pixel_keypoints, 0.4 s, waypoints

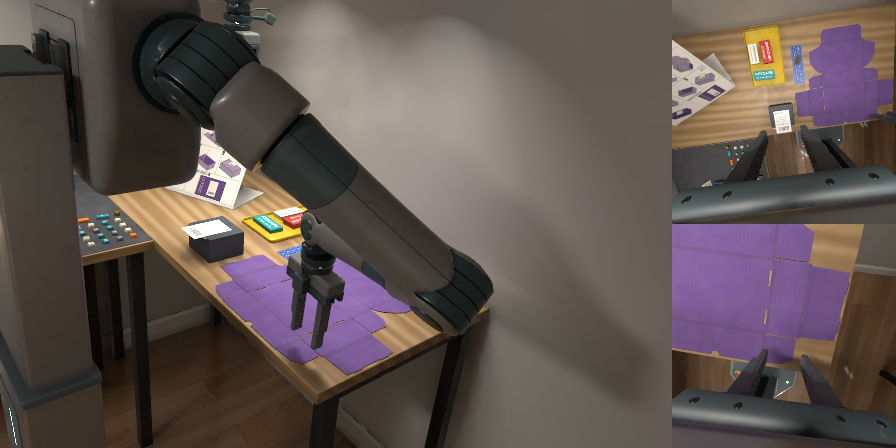R -62 230 1177, -14 87 46, 63 44 -64, 60. L -255 -322 1424, -10 91 41, 64 37 -67, 60. Base. Camera 766, 10 -90 -42

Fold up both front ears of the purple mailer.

R475596506458649506480682506 L397315493405392492389380493 B500500500
